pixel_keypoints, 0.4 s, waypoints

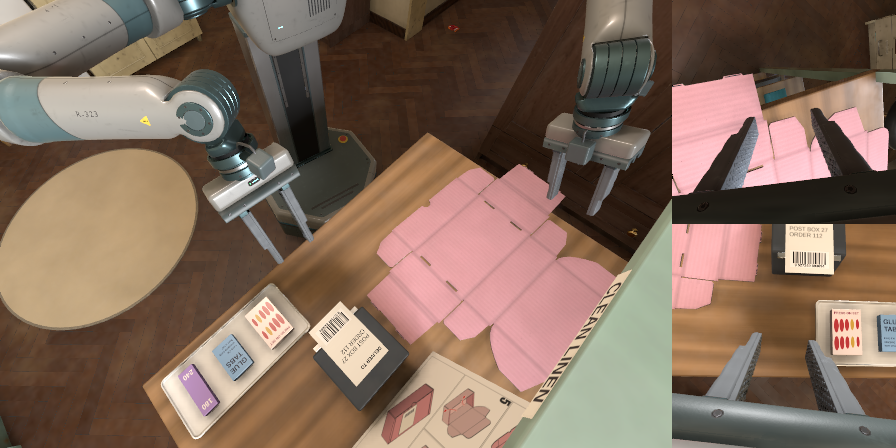R -78 36 551, 32 70 64, -79 57 -22, 53. L 473 -49 625, 30 66 69, 57 46 -68, 64. Base. Camera 633, -6 -44 -89

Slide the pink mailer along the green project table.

R498464506529531495513549510 L747397519746477535719461498 B500500500
